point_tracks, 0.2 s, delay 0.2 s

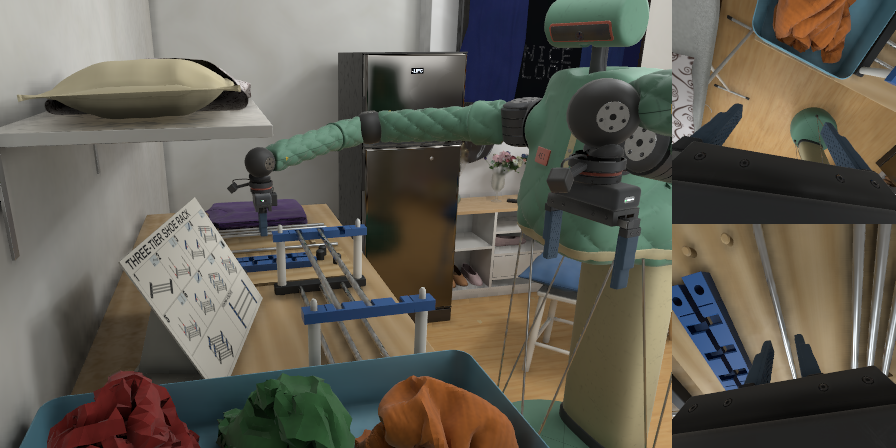R -220 19 1650, 1 95 30, -22 -29 93, 30. L 347 56 766, 1 95 30, -40 -27 88, 110. Base. Camera 590, -1 -95 -30
0: (260.3, 190.7, 1.614)
1: (263.1, 231.8, 1.627)
2: (261.5, 226.8, 1.674)
10: (593.4, 179.1, 0.730)
11: (547.6, 248.2, 0.823)
12: (621.5, 279.5, 0.709)
base: (0.000, 0.000, 0.000)

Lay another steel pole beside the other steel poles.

0: (261.7, 201.8, 1.624)
1: (264.1, 242.6, 1.636)
2: (262.5, 237.3, 1.683)
10: (593.6, 179.2, 0.730)
11: (547.7, 248.2, 0.823)
12: (621.6, 279.6, 0.709)
